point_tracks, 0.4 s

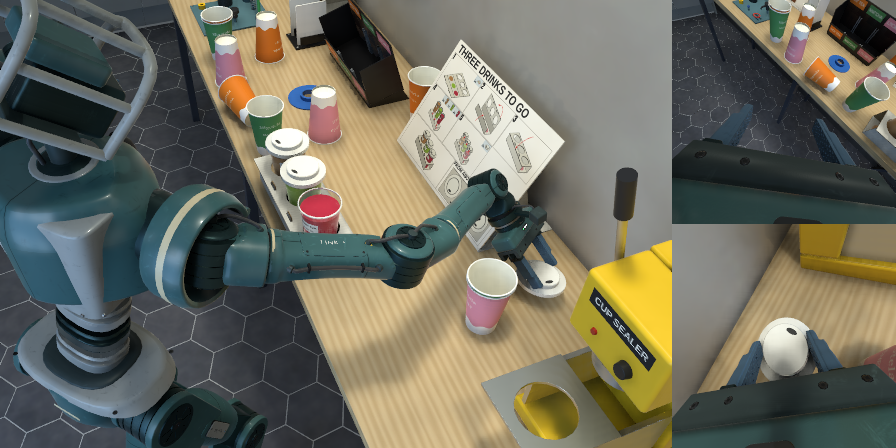R 411 94 1316, 58 79 22, -58 58 -57, 61. L -542 -334 1508, 39 -3 92, 87 35 -36, 84. Base. Camera 1927, 0 -70 -71
0: (510.5, 222.9, 1.290)
1: (550.0, 258.0, 1.339)
2: (533.4, 283.3, 1.293)
10: (56.1, 66.6, 1.398)
11: (114.1, 82.7, 1.490)
12: (80.4, 70.6, 1.527)
base: (0.000, 0.000, 0.000)

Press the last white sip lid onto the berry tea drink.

0: (469.8, 198.0, 1.276)
1: (510.3, 229.1, 1.336)
2: (499.4, 255.3, 1.286)
